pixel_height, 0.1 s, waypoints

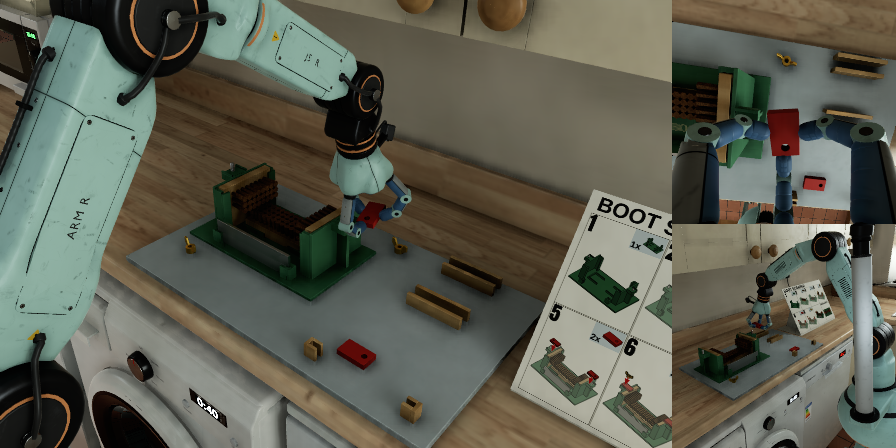R 64 523 840, 17 96 21, 49 10 -87, 33, tips 0 -25 133, 22 13 132, -20 11 132. Base. Camera 658, 1 53 85, 100 -2 0

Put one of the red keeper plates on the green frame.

R358212143490452492485t500502499i496497498m502499499 B500500500
